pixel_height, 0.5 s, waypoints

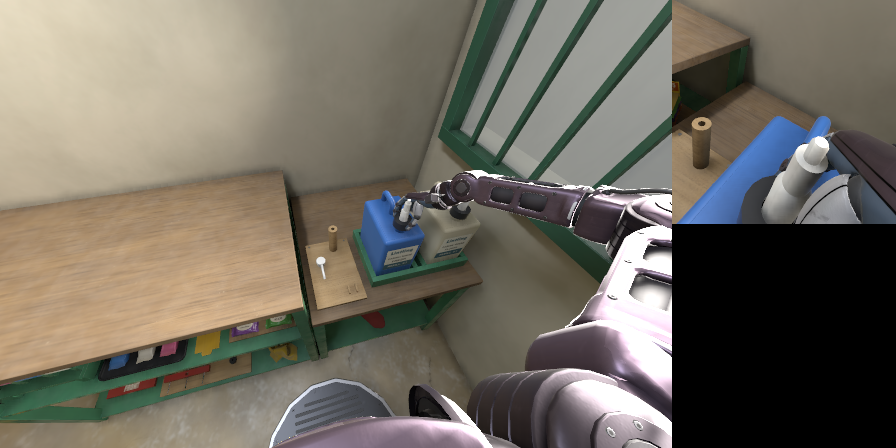R 192 478 434, -31 93 -20, -32 9 94, 44, tips 13 11 105, 21 67 105, 5 68 105, -8 33 49, -18 34 44. Base. Head -14 49. Camera 735, 0 75 66, 100 0 0

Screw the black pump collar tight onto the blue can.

R402219257500584500485t501523495i498488498m500487497r500500500l500500499 B500500500
